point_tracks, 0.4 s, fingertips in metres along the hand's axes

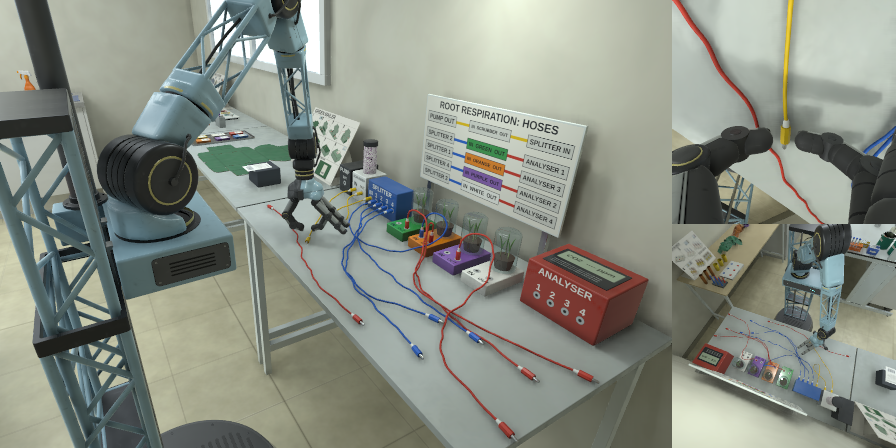R -93 18 1403, 3 94 34, 98 3 -18, 22, tips 0 -24 158, 30 125 157, 0 22 160, -30 125 157. Base. Camera 659, 0 -90 -43
0: (304.7, 193.7, 1.362)
1: (300.6, 228.3, 1.407)
2: (313.0, 228.8, 1.399)
3 thumb: (0.000, -0.024, 0.158)
4 index: (0.030, 0.125, 0.157)
5 middle: (0.000, 0.022, 0.160)
6 ring: (-0.030, 0.125, 0.157)
base: (0.000, 0.000, 0.000)

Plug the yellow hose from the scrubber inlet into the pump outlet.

0: (306.4, 196.5, 1.366)
1: (302.2, 230.9, 1.412)
2: (314.4, 231.5, 1.403)
6 ring: (-0.030, 0.125, 0.156)
